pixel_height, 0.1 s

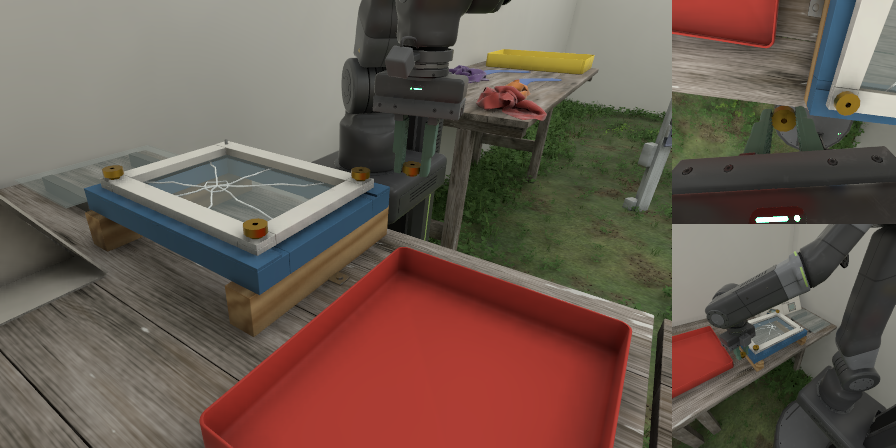R 108 200 564, -1 100 0, -92 -1 39, 25. Base. Camera 336, 0 46 89, 100 -1 0

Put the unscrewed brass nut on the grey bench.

R427203084499524499475 B500500500
